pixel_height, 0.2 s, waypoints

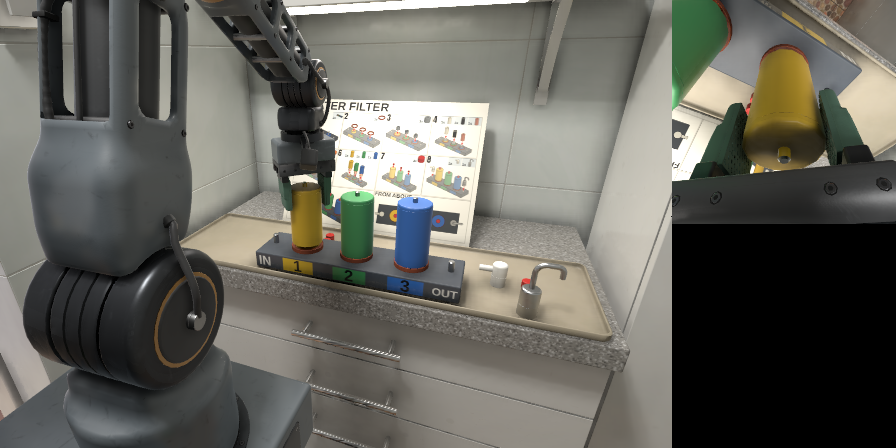R -57 229 633, 0 100 0, -94 0 -34, 56. Camera 364, -1 40 91, 100 2 0

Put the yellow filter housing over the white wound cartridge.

R304198132499548501515
